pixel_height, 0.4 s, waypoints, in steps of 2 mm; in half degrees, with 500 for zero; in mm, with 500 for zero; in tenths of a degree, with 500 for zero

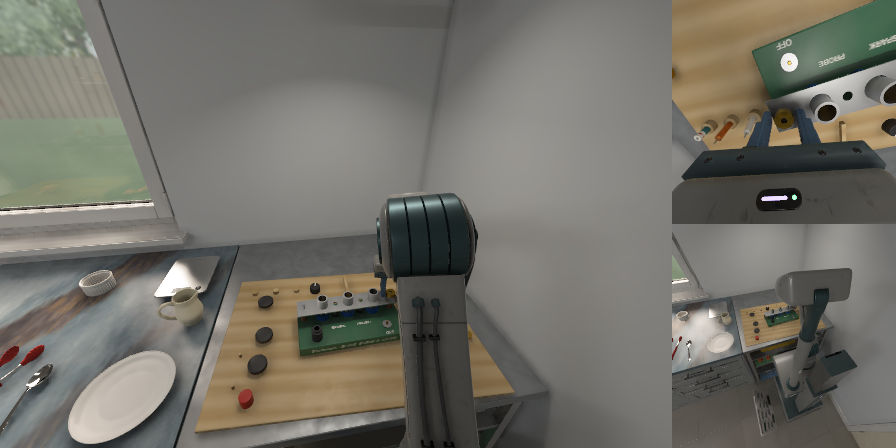R 163 537 559, 0 100 1, -100 0 6, 35. Base. Camera 1538, 0 48 88, 100 0 0

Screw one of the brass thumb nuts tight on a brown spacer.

R390291500500386500500 B500500500
